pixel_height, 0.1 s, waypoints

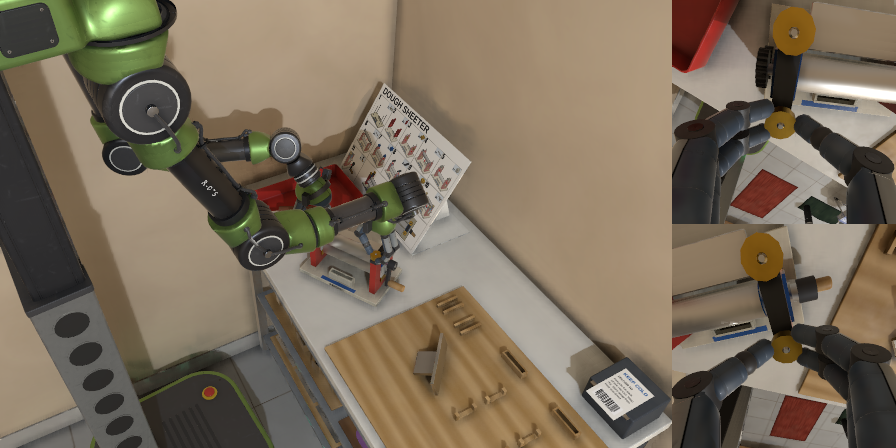R 89 1073 1031, 0 100 0, 77 0 -64, 15, tips 0 -17 144, 12 14 145, -12 17 146. L -57 1073 1122, 1 100 0, 87 0 -50, 17, tips 0 17 144, 12 -17 146, -12 -17 146. Base. Camera 1223, 0 69 73, 100 0 0

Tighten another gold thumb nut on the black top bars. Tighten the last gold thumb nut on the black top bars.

R374252151501545500485t500522489i500483493m500481492 L314226150500545501484t500481492i500515494m500512496 B500500500
